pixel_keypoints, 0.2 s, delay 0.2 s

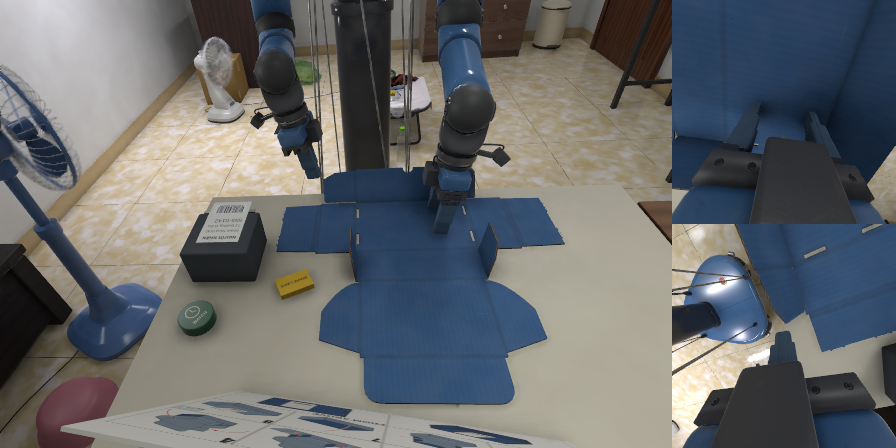R -50 -113 848, 27 74 61, -22 67 -71, 0. L 203 -17 769, -5 75 66, 5 -66 75, 64. Base. Camera 1323, -8 -75 -65

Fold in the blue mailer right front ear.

R480342525494410529494418522 L615416510596470512603513507 B500500500
